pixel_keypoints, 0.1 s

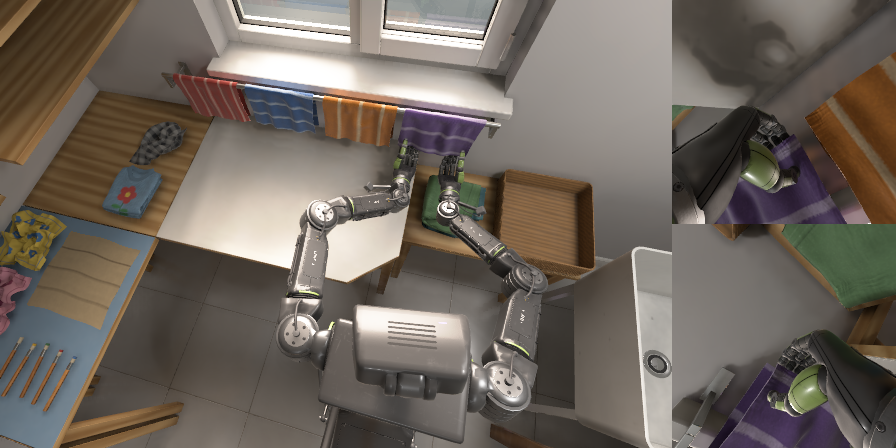R 421 -231 1122, 18 -97 -15, 19 -11 98, 38, tips 15 19 124, 21 73 125, 4 71 126, -12 72 122, -27 73 109. L 239 -278 1148, 19 -97 -15, -19 11 -98, 38, tips 15 -20 124, 21 -72 125, 4 -74 125, -12 -72 122, -27 -74 109. Base. Camera 1887, -7 -39 -92

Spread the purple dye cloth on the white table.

R615449499624396503621397494t500504500i500496500m500494500r500494500l500495500 L560430500568377504567381495t500496500i500505500m500504500r500506500l500505500 B500500500
